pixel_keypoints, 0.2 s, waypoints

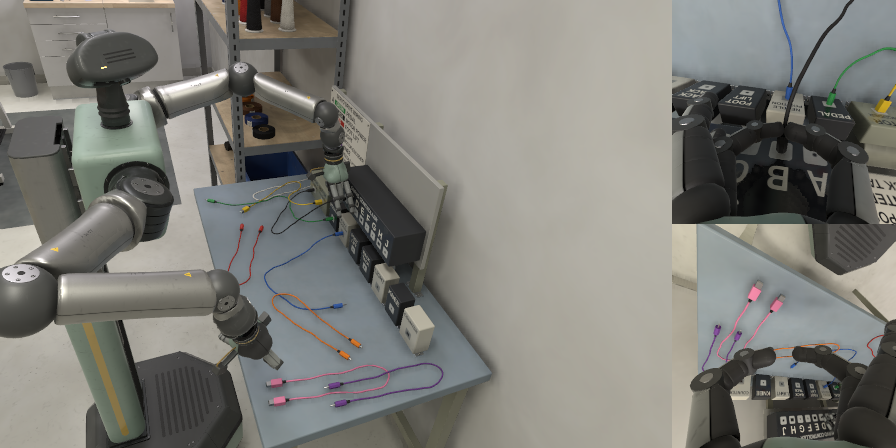R -167 297 1042, 9 55 83, -80 -46 39, 16, tips 0 -18 129, 23 102 129, 0 16 130, -23 103 129. L -1 -77 1535, 4 83 55, -40 -49 77, 0, tips 0 10 130, 23 -78 145, 0 -7 132, -23 -77 145. Base. Camera 1020, 8 -81 -59

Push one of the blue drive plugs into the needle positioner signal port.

R414666501431699502421688499t500500500i500499501m500500500r500500500 L500415502501461502503465502t500487490m500523483 B500500500
